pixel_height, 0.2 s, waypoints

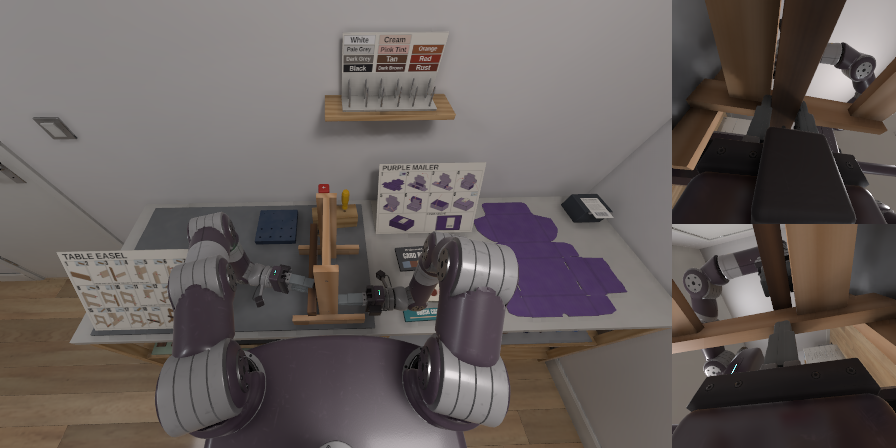R 19 761 285, -100 0 -2, 0 100 0, 0. L -79 761 329, 98 0 -21, 0 -100 0, 34. Base. Head -1 53. Camera 925, 0 80 60, 100 0 0

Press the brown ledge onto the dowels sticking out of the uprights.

R340299164500500500500 L311285166501500500466 B500500500
